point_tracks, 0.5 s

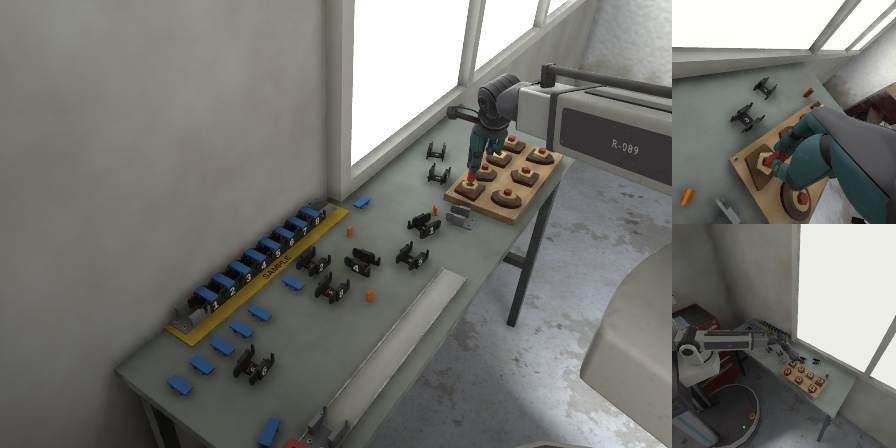R 315 -132 1259, -7 85 52, 25 -49 84, 9, tips 15 35 122, 24 59 122, 6 59 123, -8 29 64, -17 31 57. Base. Camera 761, 0 -79 -62
0: (484.2, 114.9, 1.197)
1: (472.8, 167.5, 1.247)
2: (473.2, 162.4, 1.271)
3: (0.015, 0.035, 0.122)
4: (0.024, 0.059, 0.122)
5: (0.006, 0.059, 0.123)
6: (-0.008, 0.029, 0.064)
7: (-0.017, 0.031, 0.057)
base: (0.000, 0.000, 0.000)

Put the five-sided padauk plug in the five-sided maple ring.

0: (481.4, 118.7, 1.199)
1: (471.6, 169.9, 1.256)
2: (472.0, 166.1, 1.273)
3: (0.016, 0.048, 0.117)
4: (0.023, 0.054, 0.120)
5: (0.005, 0.051, 0.120)
6: (-0.008, 0.029, 0.062)
